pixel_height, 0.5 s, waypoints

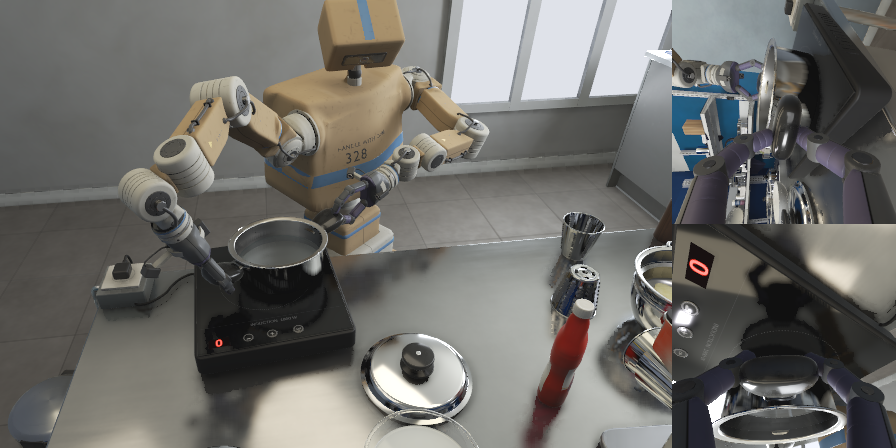R -222 598 702, 27 93 27, -69 -1 72, 42, tips 0 -34 145, 0 25 146. L 0 594 911, -70 18 -69, 2 97 24, 17, tips 0 18 146, 0 -16 145. Camera 715, 0 56 83, 100 0 0

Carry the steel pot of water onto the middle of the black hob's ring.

R217278115499500500465t500532489i500457481 L336215117501501501485t500469483i500533483
